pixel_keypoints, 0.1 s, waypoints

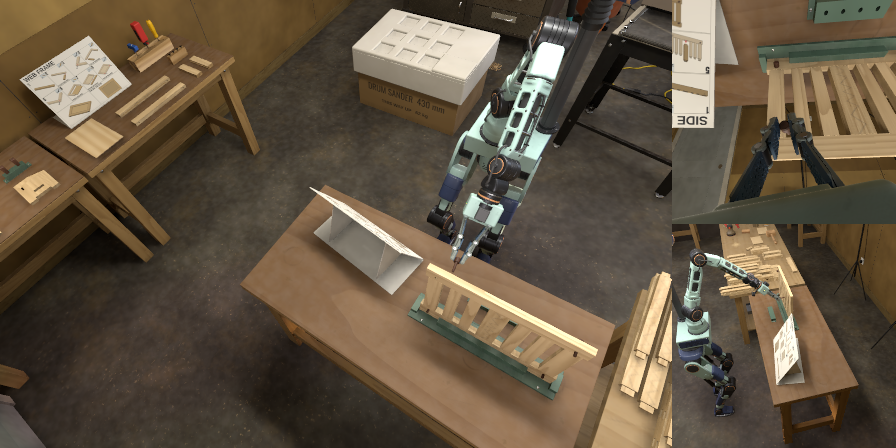R 371 93 1163, -33 88 34, 89 41 -20, 17. Base. Camera 1353, -11 -55 -83

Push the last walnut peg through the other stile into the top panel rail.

R630488501610539497616544497 B500500500
